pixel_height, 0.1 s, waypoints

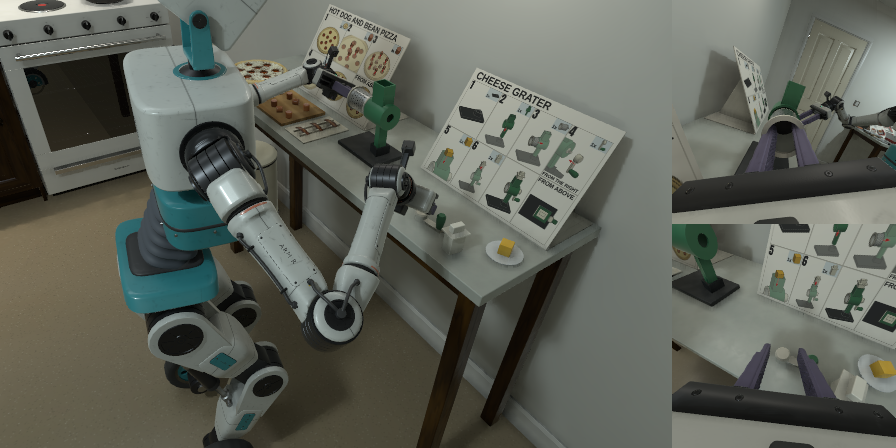R 232 683 974, 42 65 64, 83 1 -56, 50. L 104 601 1359, 57 0 -82, -72 -48 -50, 27. Base. Camera 737, 3 61 79, 100 -5 0

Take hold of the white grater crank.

R421208031501501499500 L363101136513500481506 B500500500
